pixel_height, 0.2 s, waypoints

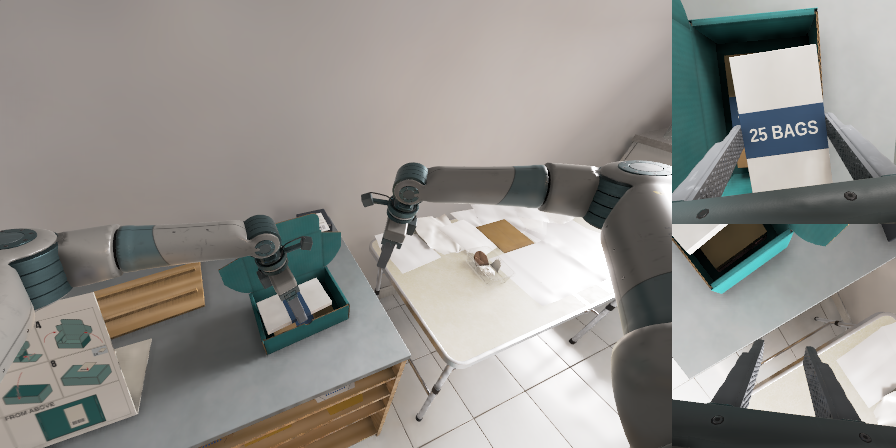R 136 539 528, -9 99 15, 30 -11 95, 49. L -114 613 425, 15 99 8, 49 -1 -87, 96. Base. Camera 719, 0 63 78, 100 0 0

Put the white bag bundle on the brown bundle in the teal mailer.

R383255180 L299299106501505500498 B500500500
